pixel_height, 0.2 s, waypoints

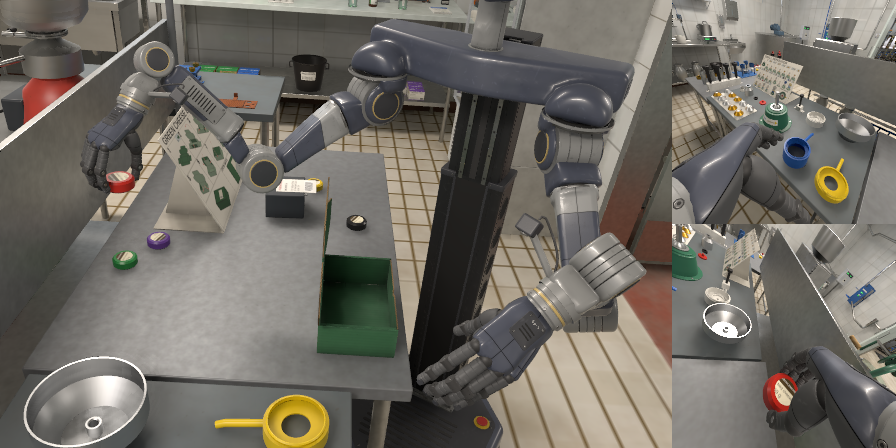R -386 520 958, -2 100 -3, -58 -4 -81, 52, tips 15 13 124, 21 80 125, 4 81 125, -12 75 122, -27 77 109. L 181 544 553, -57 75 35, 52 0 85, 96, tips 15 12 123, 21 -106 124, 4 -106 125, -12 -107 121, -28 -104 102. Base. Camera 840, 3 53 85, 100 -6 0

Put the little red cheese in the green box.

R118179320500500500485t500509499i500495499m500497500r500500500l500501500 L443353296t500500500i499500500m501500500r500500500l500500500 B497505489
